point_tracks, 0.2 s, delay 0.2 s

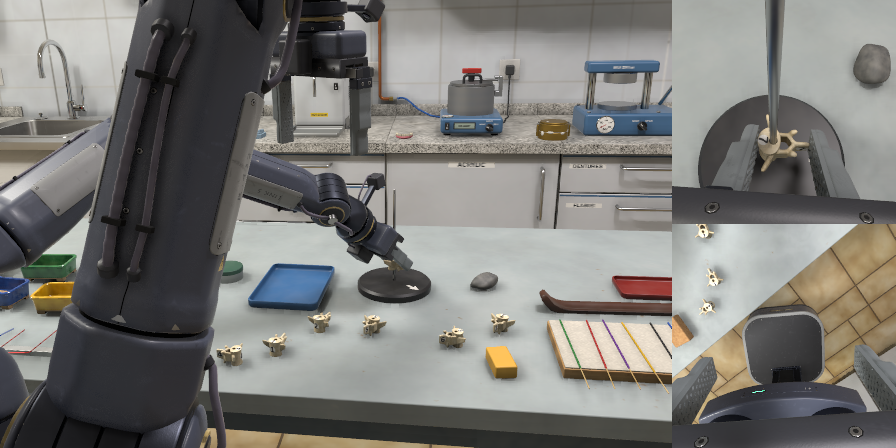R -19 -101 748, 3 95 32, 74 20 -65, 110. L 113 67 1191, 57 48 67, 65 24 -72, 39. Camera 506, -3 -95 -32
0: (315.6, 30.8, 0.710)
1: (281.7, 131.6, 0.791)
2: (361.3, 143.6, 0.706)
10: (361.0, 228.6, 1.110)
11: (407.0, 263.3, 1.170)
12: (384.3, 254.6, 1.212)

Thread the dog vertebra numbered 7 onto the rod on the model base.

0: (315.3, 30.8, 0.710)
1: (281.5, 131.5, 0.791)
2: (361.2, 143.6, 0.706)
10: (361.2, 240.8, 1.118)
11: (409.7, 275.9, 1.172)
12: (381.7, 264.8, 1.224)
